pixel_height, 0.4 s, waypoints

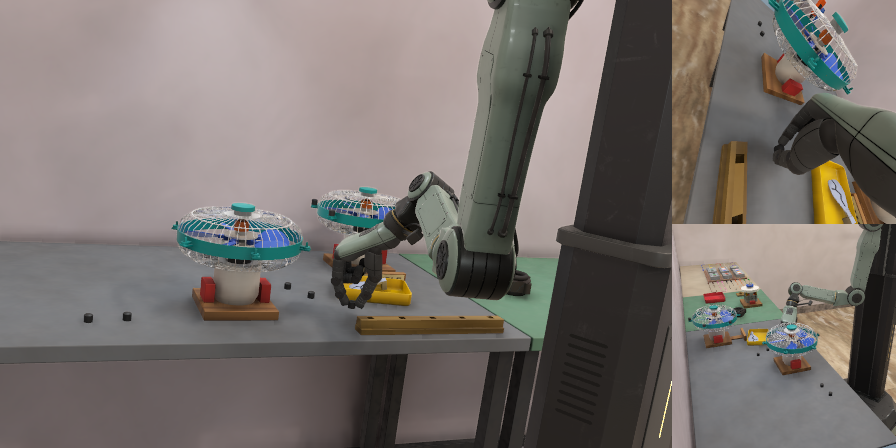R 85 421 1381, 2 99 11, -98 0 21, 1, tips 20 42 148, 21 72 150, 8 52 83, -13 49 74. Base. Camera 466, 2 20 98, 99 -12 0

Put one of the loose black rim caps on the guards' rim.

R343267116500485500499t501506498i501494498m500500496r500500497 B500500500
